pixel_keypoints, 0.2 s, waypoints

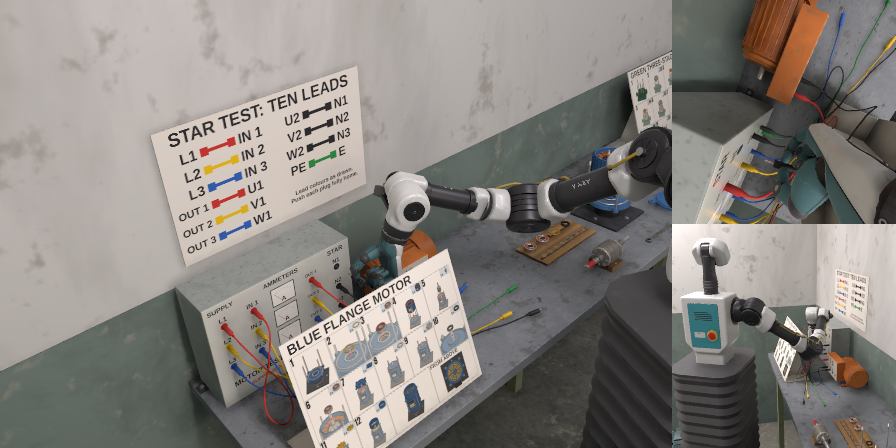R 41 128 1326, -78 62 6, 49 55 68, 0, tips 18 36 106, 20 56 107, 7 45 63, -10 43 55, -22 42 50. Base. Camera 1004, -9 -85 -52

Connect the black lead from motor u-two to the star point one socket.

R554529507510578509515585508t500508496i501492495m500501500r500500500l501499501 B500500499
